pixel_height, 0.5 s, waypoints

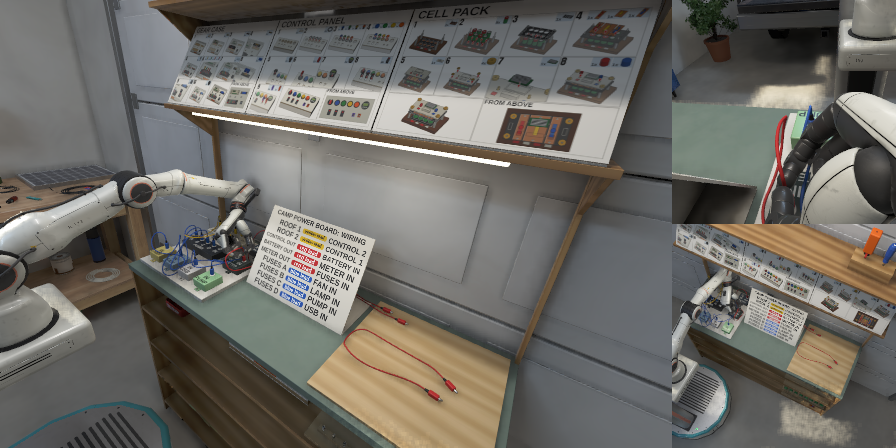R -308 590 987, 50 77 -40, -62 0 -79, 0, tips 26 54 154, 27 75 156, 9 63 90, -14 59 80, -31 59 72. Base. Camera 662, 3 40 91, 100 -6 0

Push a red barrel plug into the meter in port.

R243257066500500501501t501513495i502488494m500500499r500502499l501500500
